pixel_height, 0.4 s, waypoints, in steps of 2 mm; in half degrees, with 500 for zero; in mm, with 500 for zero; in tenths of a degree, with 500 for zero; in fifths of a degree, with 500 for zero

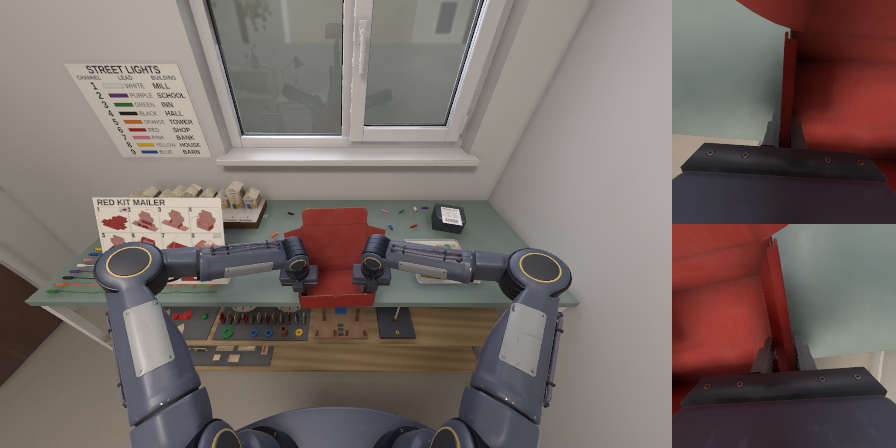R 106 647 433, 0 99 16, 100 0 -4, 28. L -111 656 437, 0 98 18, 100 0 1, 9. Base. Head 0 40. Camera 1412, 0 65 76, 100 0 0

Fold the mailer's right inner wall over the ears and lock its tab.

R368287382501501499472 L302290374499502501491 B500500499
